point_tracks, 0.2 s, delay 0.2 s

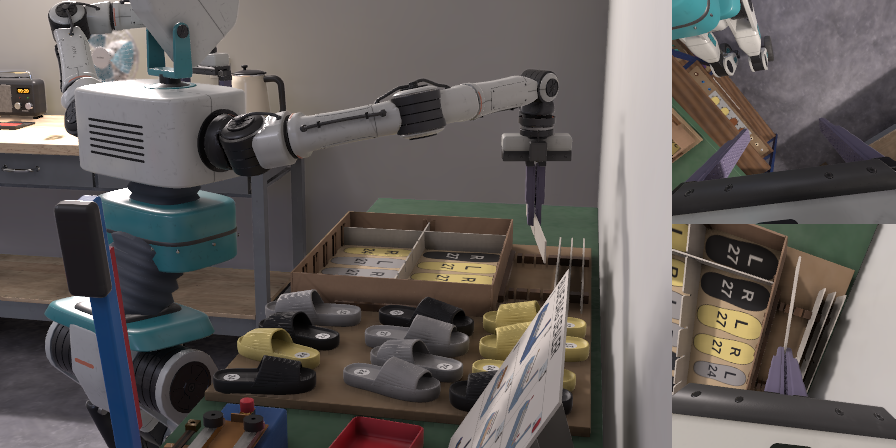R 388 -11 1970, 2 97 25, 100 0 -9, 2. L -309 -242 2404, 1 97 26, -75 -16 64, 128. Base. Camera 626, -1 -97 -26
0: (534.9, 157.2, 1.940)
1: (527.5, 217.5, 1.971)
2: (538.7, 217.6, 1.969)
10: (203.3, 71.3, 2.374)
11: (185.4, 118.9, 2.452)
12: (226.6, 124.9, 2.357)
base: (0.000, 0.000, 0.000)

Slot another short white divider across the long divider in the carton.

0: (484.0, 151.3, 1.976)
1: (478.8, 211.3, 2.002)
2: (487.2, 210.2, 2.010)
10: (203.2, 71.4, 2.373)
11: (185.3, 118.9, 2.452)
12: (226.6, 124.9, 2.356)
